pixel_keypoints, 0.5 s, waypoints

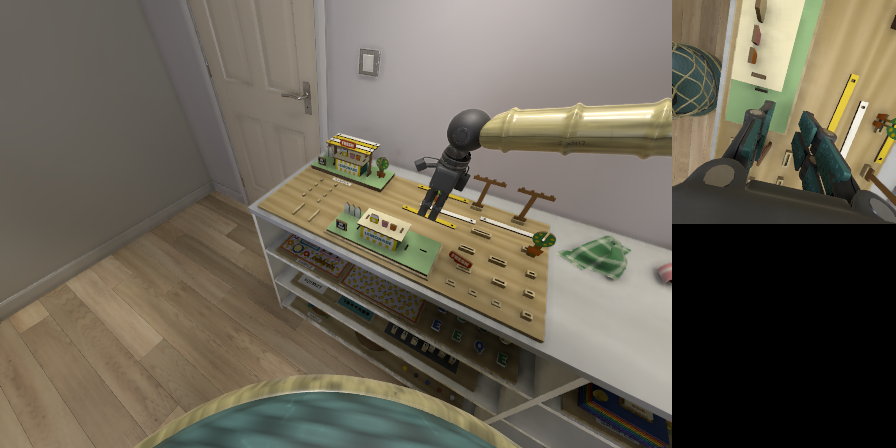R 269 -45 718, -8 68 73, 56 -58 60, 34. Base. Head 9 44. Camera 631, 0 -72 -69

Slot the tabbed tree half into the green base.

R691432469664495469669478469 B500500500 E500500
